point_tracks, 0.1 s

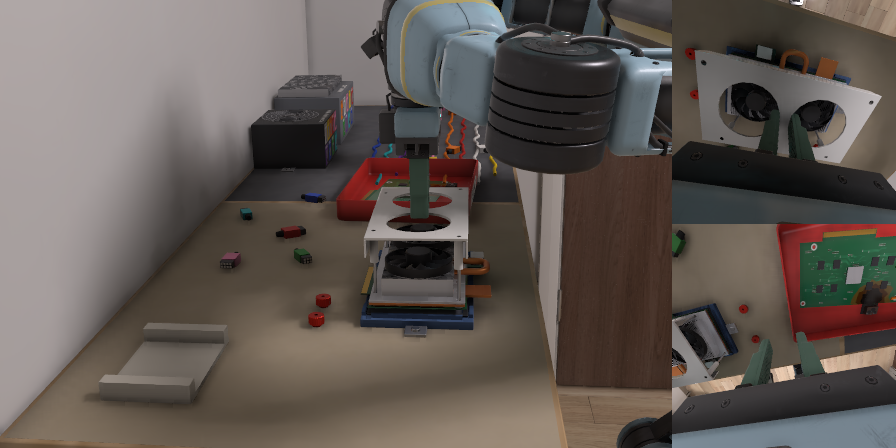R 135 -120 1257, 4 95 31, 15 -31 94, 33. L 99 -22 1036, 4 95 30, -14 31 -94, 13. Base. Camera 409, -4 -95 -31
0: (428.8, 54.7, 1.220)
1: (428.2, 143.3, 1.232)
2: (430.0, 135.0, 1.282)
10: (417.8, 103.2, 0.999)
11: (418.2, 208.1, 1.020)
12: (419.6, 200.1, 1.051)
base: (0.000, 0.000, 0.000)

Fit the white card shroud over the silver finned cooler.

0: (428.8, 54.7, 1.220)
1: (428.1, 143.3, 1.232)
2: (430.0, 135.0, 1.282)
10: (418.2, 113.3, 1.002)
11: (418.5, 217.0, 1.026)
12: (419.6, 209.8, 1.053)
